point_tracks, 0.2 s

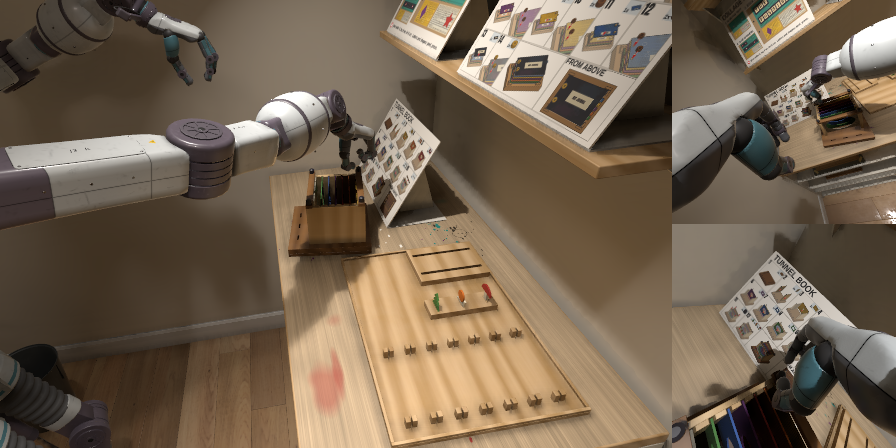R 71 -175 1319, 10 81 58, 77 -43 47, 15, tips 24 32 134, 26 81 135, 9 54 92. L -371 -398 1173, 15 81 57, -93 31 -19, 30, tips 21 -33 153, 30 -83 155, 6 -83 155. Base. Camera 746, -5 -84 -54
0: (355.8, 127.8, 1.249)
1: (354.3, 167.0, 1.311)
2: (363.0, 162.7, 1.328)
3: (0.024, 0.032, 0.134)
4: (0.026, 0.081, 0.135)
5: (0.009, 0.054, 0.092)
10: (180.9, 27.3, 1.105)
11: (187.6, 77.1, 1.168)
12: (205.9, 72.5, 1.178)
13: (0.021, -0.033, 0.153)
14: (0.030, -0.083, 0.155)
15: (0.006, -0.083, 0.155)
base: (0.000, 0.000, 0.000)

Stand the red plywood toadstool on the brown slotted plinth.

0: (355.7, 126.3, 1.247)
1: (354.6, 165.5, 1.309)
2: (362.3, 161.6, 1.324)
3: (0.024, 0.036, 0.133)
4: (0.026, 0.080, 0.135)
10: (181.0, 27.8, 1.105)
11: (187.6, 77.6, 1.168)
12: (206.0, 73.0, 1.178)
